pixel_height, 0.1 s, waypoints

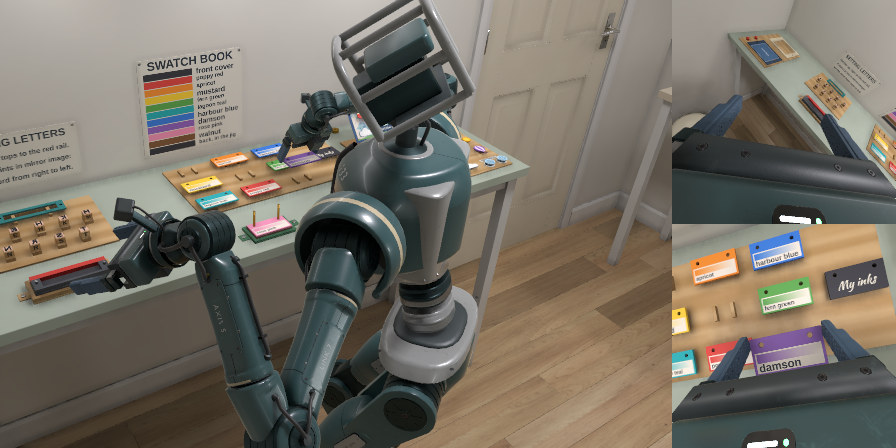R -45 845 1647, -28 86 42, 82 -1 57, 99. L -310 619 822, -82 48 32, 27 -17 95, 110. Base. Camera 934, 4 54 84, 100 -7 0

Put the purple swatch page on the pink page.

R288161108500500500487 L101258314 B500501500
